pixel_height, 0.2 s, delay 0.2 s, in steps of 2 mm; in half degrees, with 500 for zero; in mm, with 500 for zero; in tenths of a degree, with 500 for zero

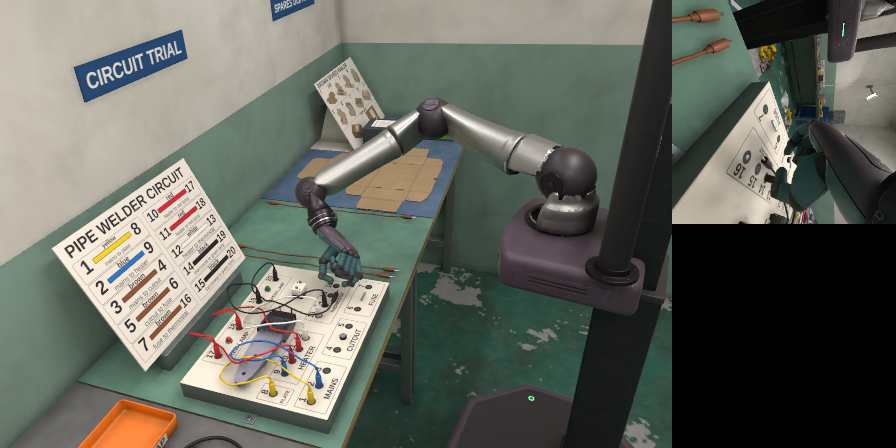R -49 739 992, -28 74 -61, 91 0 -42, 10, tips 18 29 106, 17 65 108, 6 44 74, -10 40 66, -21 39 60. Base. Camera 1591, -3 50 87, 100 7 0

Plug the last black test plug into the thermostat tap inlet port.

R334290423500500500501t500500500i500501500m500500500r500500499l500500500 B500500500
